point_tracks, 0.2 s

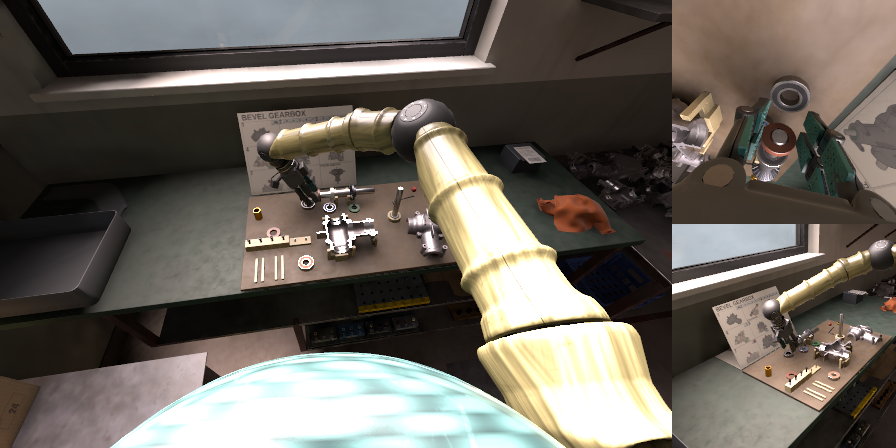R -91 -106 990, 45 54 71, -14 -74 66, 46. Base. Head -2 49. Camera 739, 0 -66 -75
0: (291.1, 171.4, 0.906)
1: (310.6, 200.0, 0.969)
2: (309.2, 187.8, 1.012)
base: (0.000, 0.000, 0.000)
head: (-0.031, 0.851)

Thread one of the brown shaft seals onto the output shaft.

0: (292.0, 171.1, 0.906)
1: (311.3, 198.7, 0.972)
2: (310.1, 188.6, 1.008)
